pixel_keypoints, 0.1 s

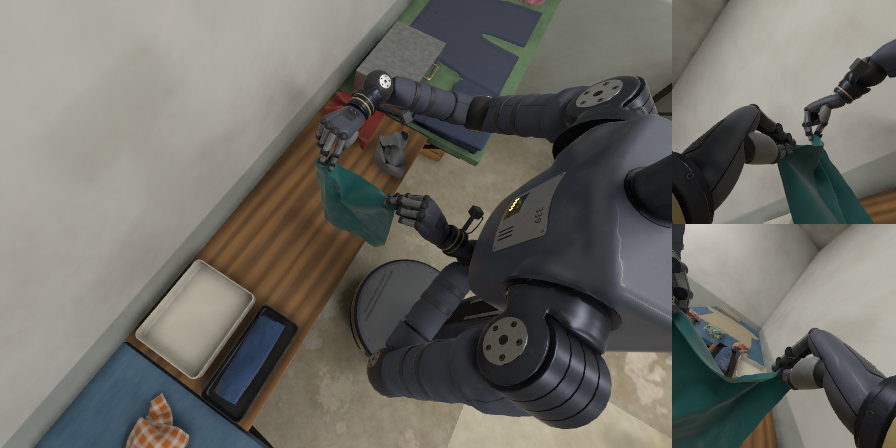R -19 -139 697, -47 78 41, -37 25 -90, 0, tips 13 42 125, 25 46 124, 6 51 127, -10 43 56, -22 42 51. L 124 -52 673, -85 -30 43, 24 50 83, 0, tips 14 -42 125, 25 -48 125, 5 -50 127, -10 -43 56, -22 -42 51. Base. Camera 876, 7 -38 -92

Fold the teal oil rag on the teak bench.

R516338500t504524490i495491496m499486492r500500500l501500500 L608487500554469504554459496t503475490i496511496m500514492r500500500l501501501
